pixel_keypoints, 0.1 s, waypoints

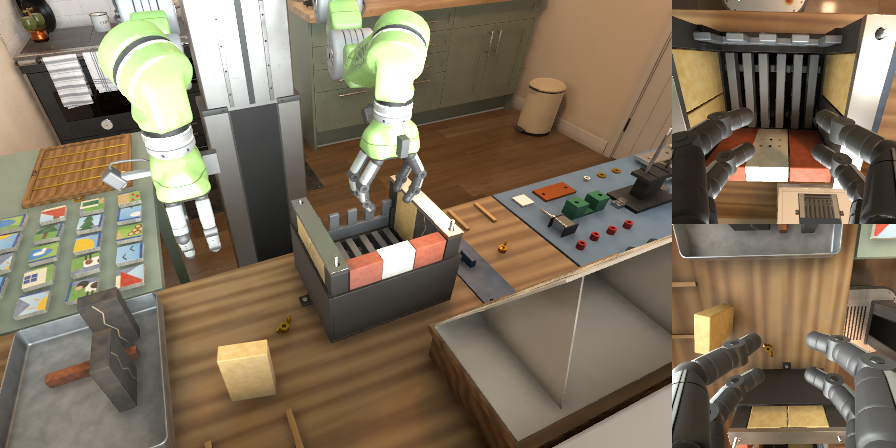R -209 18 600, 1 77 63, -38 -58 72, 38, tips 18 -27 147, 18 27 147, -18 27 146, -18 -27 147. L 88 -51 707, 0 77 64, 93 -25 29, 55, tips 18 36 146, 18 -35 146, -18 -36 146, -18 36 146. Base. Camera 631, -1 -77 -64

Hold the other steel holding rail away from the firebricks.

R343416499365533502360501497t500501499i500500500m500499500r500500500 L592360542601440538565456537t500501500i500498500m500499500r500500500 B500500500
